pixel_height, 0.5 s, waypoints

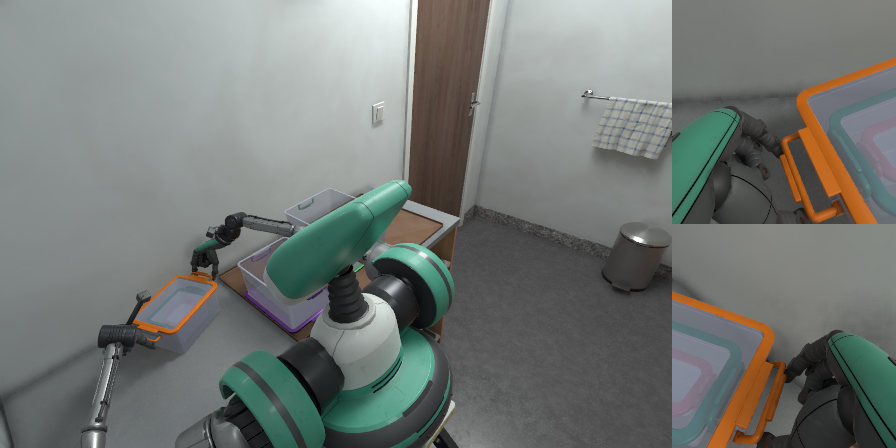R -482 766 934, -15 91 -39, -94 0 35, 34, tips 15 13 124, 15 80 125, 6 44 74, -10 40 66, -21 39 59. L -579 781 671, 15 91 40, 94 -1 -34, 34, tips 15 -13 124, 15 -80 126, 6 -44 74, -10 -40 66, -21 -39 60. Base. Camera 866, -3 54 84, 100 6 0

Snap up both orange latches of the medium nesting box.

R201271118500500500499t501499500i500500500m499500500r501500500l500500500 L139334110500500500501t500500500i500500500m500500501r500500501l501500500 B500500500
